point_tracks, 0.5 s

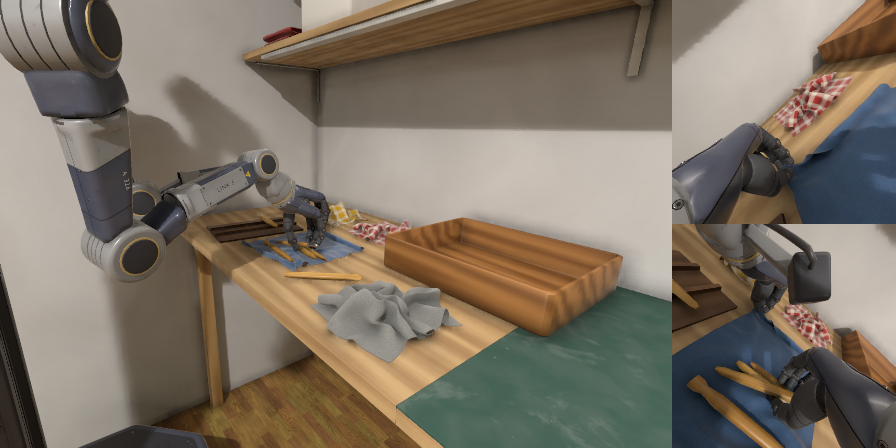R -85 50 898, 1 96 29, 76 -20 62, 22, tips 15 30 123, 21 67 125, 4 67 124, -13 63 121, -27 66 109. L -49 1 1074, 25 90 35, -89 35 -27, 0, tips 14 -41 123, 22 -55 126, 4 -56 126, -13 -56 122, -29 -59 110. Base. Camera 1070, 1 -96 -27
0: (298.9, 195.9, 0.863)
1: (293.9, 244.8, 0.885)
2: (307.8, 241.0, 0.911)
3: (0.015, 0.030, 0.123)
4: (0.021, 0.067, 0.125)
5: (0.004, 0.067, 0.124)
6: (-0.013, 0.063, 0.121)
7: (-0.027, 0.066, 0.109)
10: (307.5, 185.8, 1.031)
11: (315.6, 224.6, 1.071)
12: (321.7, 222.3, 1.076)
13: (0.014, -0.041, 0.123)
14: (0.022, -0.055, 0.126)
15: (0.004, -0.056, 0.126)
16: (-0.013, -0.056, 0.122)
17: (-0.029, -0.059, 0.110)
base: (0.000, 0.000, 0.000)

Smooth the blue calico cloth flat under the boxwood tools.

0: (299.1, 197.4, 0.864)
1: (292.8, 246.6, 0.883)
2: (308.6, 242.3, 0.913)
3: (0.015, 0.025, 0.125)
4: (0.021, 0.067, 0.126)
5: (0.004, 0.067, 0.125)
6: (-0.013, 0.067, 0.121)
7: (-0.027, 0.070, 0.109)
10: (307.7, 185.9, 1.032)
11: (312.0, 226.2, 1.068)
12: (325.6, 220.9, 1.080)
13: (0.015, -0.027, 0.125)
14: (0.021, -0.067, 0.125)
15: (0.004, -0.066, 0.125)
16: (-0.013, -0.067, 0.121)
17: (-0.028, -0.068, 0.109)
